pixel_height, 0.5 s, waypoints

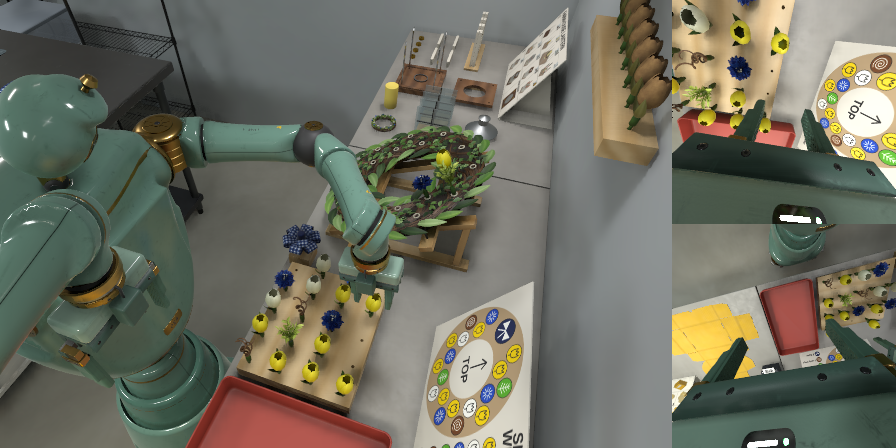R -273 539 285, 0 100 0, 35 0 94, 110. L 64 765 485, 8 100 -3, 94 -8 -33, 52. Base. Camera 971, -1 75 67, 100 1 0

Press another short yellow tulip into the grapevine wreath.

R133336432 L345371120503500509500
